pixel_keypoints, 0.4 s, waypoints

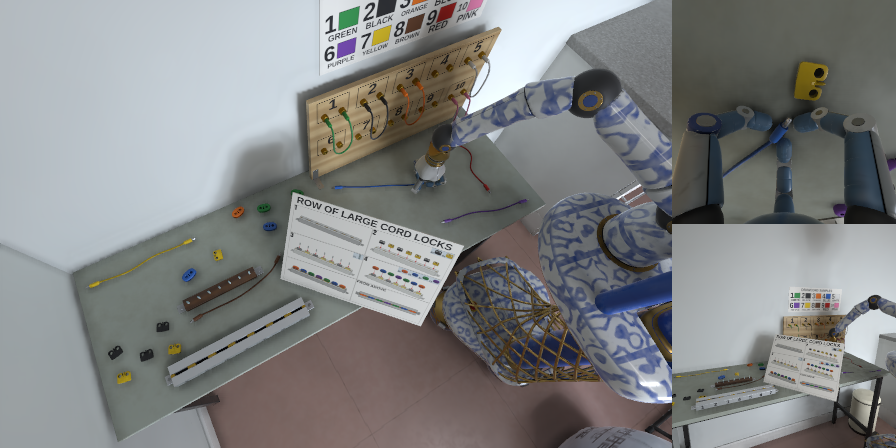R 287 -132 1188, -4 40 92, 34 87 -36, 26, tips 0 -23 132, 17 10 132, -17 10 132. Base. Camera 1016, 4 -41 -91

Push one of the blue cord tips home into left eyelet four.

R595410495582432494587445497t500503500i500500501m499500500 B500500500
